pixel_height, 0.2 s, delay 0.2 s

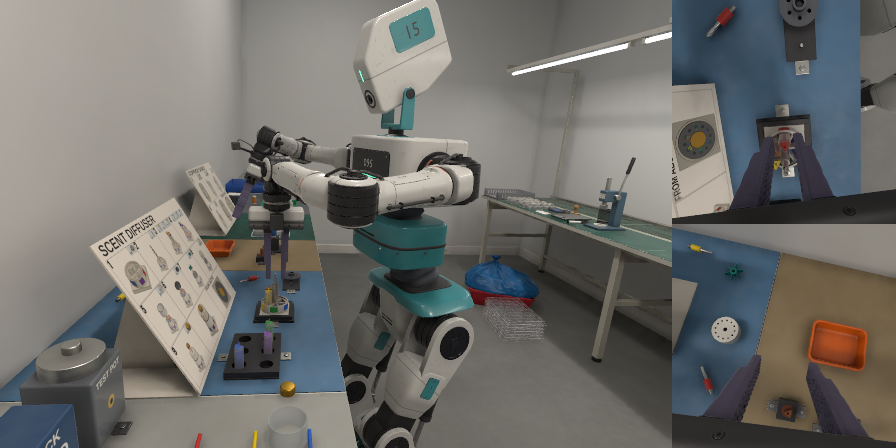R -307 270 1225, -38 92 -7, -18 0 98, 60. L -134 353 910, 0 100 0, 99 0 16, 25. Base. Camera 449, 1 24 97, 100 -5 0

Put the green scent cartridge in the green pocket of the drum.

R237211179 L272258147500430500505 B500500500
